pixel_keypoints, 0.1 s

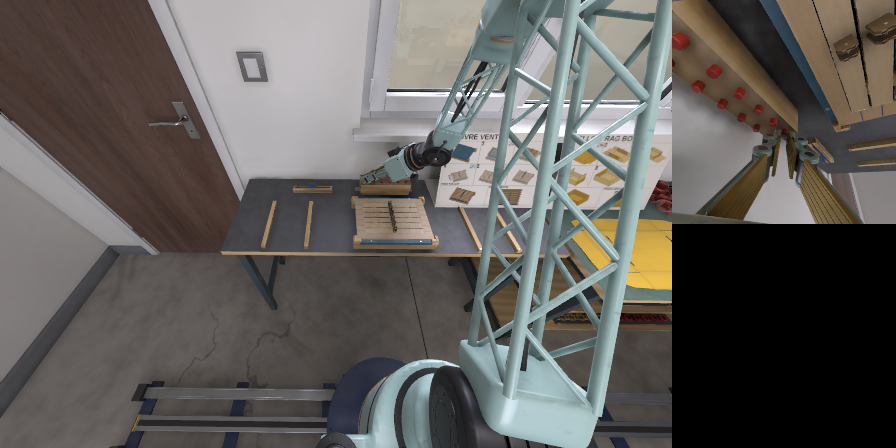R 135 -201 973, -54 10 84, -65 59 -49, 11. Base. Head 0 50. Camera 707, 0 -64 -77

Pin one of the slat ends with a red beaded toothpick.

R550416496531427493529430500 B500500500
